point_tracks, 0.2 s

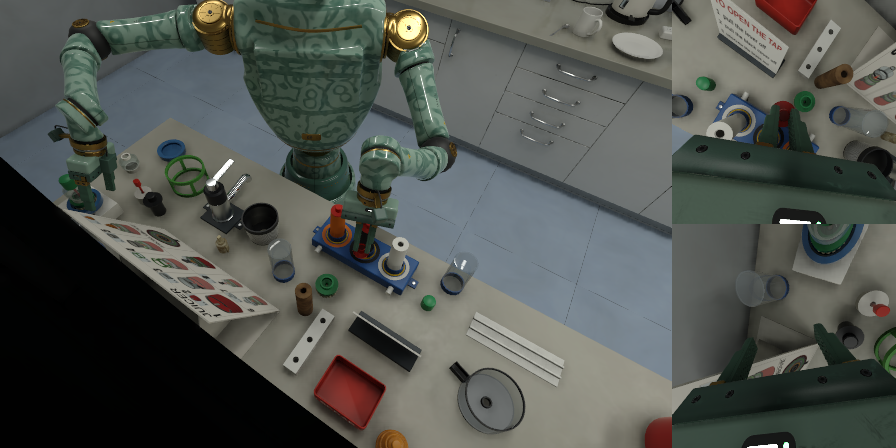R -570 -69 903, -19 79 59, 4 -59 81, 80. L 58 49 832, -13 83 54, -98 -20 7, 14. Base. Camera 898, 3 -57 -82
0: (89.8, 149.6, 0.833)
1: (87.5, 205.8, 0.863)
2: (110.2, 183.9, 0.943)
10: (371.0, 198.1, 0.767)
11: (353.6, 243.2, 0.833)
12: (368.8, 246.4, 0.830)
base: (0.000, 0.000, 0.000)

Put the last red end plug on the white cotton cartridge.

0: (89.9, 149.7, 0.833)
1: (87.6, 205.9, 0.863)
2: (110.3, 183.9, 0.944)
10: (378.6, 190.9, 0.763)
11: (363.6, 237.0, 0.830)
12: (372.7, 238.9, 0.829)
